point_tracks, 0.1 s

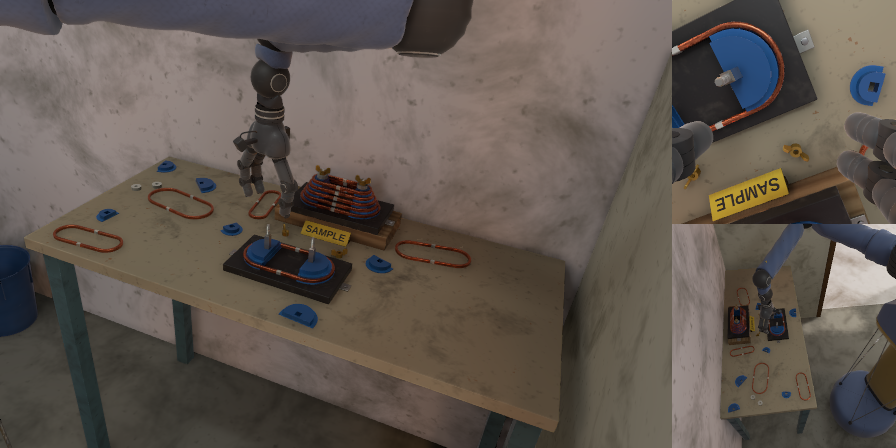R -151 -61 1188, -8 85 51, -66 -43 61, 93, tips 0 -63 177, 15 53 178, -15 52 178. Base. Camera 702, 9 -86 -51
0: (268.0, 144.8, 1.127)
1: (282.2, 205.9, 1.154)
2: (252.4, 185.2, 1.223)
3: (0.000, -0.063, 0.177)
4: (0.015, 0.053, 0.178)
5: (-0.015, 0.052, 0.178)
base: (0.000, 0.000, 0.000)

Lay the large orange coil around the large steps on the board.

0: (252.0, 143.4, 1.165)
1: (269.1, 198.1, 1.210)
2: (234.6, 186.6, 1.243)
3: (0.000, -0.054, 0.177)
4: (0.015, 0.041, 0.169)
5: (-0.015, 0.039, 0.167)
